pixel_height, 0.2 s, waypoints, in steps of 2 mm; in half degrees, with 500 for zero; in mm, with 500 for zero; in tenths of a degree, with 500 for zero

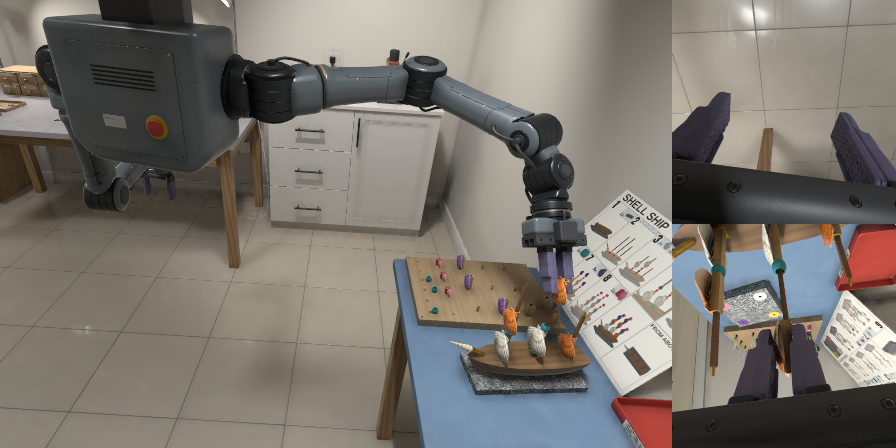R 426 446 568, 4 77 -64, 100 0 7, 17. L -620 720 1369, 0 100 0, -97 0 25, 94. Base. Camera 1430, 3 51 86, 100 -6 0

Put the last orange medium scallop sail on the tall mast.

R548305469500500500483 L159192355
